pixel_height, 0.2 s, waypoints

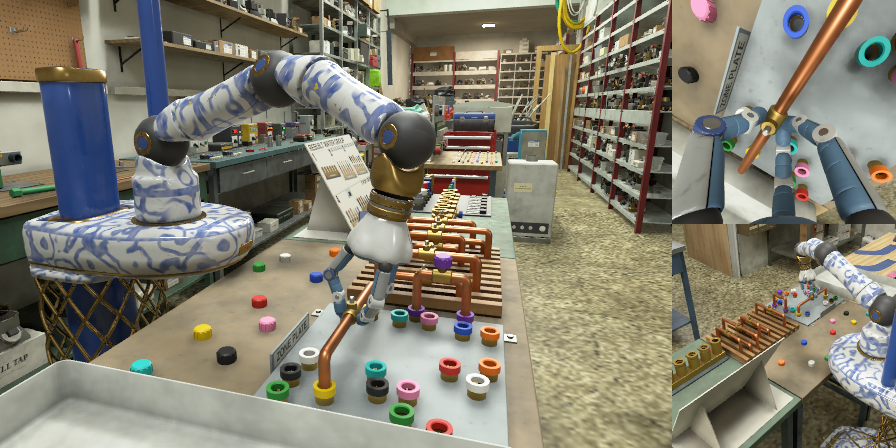R 35 289 620, -22 97 2, 93 22 -31, 12, tips 0 -30 146, 4 2 146, -6 2 145. Base. Camera 338, 0 24 97, 100 1 0

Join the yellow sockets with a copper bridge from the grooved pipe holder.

R361314047500500500505t500497500i502502500m498502500 B500500500
